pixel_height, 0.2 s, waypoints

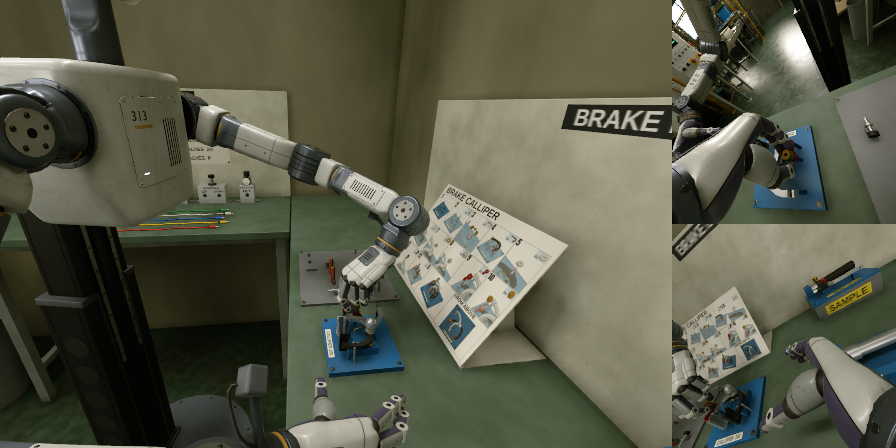R 42 390 308, 25 36 90, 96 0 -27, 96, tips 15 -12 123, 21 106 124, 4 106 125, -13 107 122, -28 104 102. L 57 408 548, 0 100 1, 90 -1 44, 20, tips 15 -29 124, 24 -64 126, 6 -64 125, -10 -40 64, -22 -39 57. Base. Camera 474, 1 37 93, 100 -2 0

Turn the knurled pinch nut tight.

R357394084i500500500r500500500 L356301067499446500501t500500500i500500500m500500500r500500501l501500502 B500500500
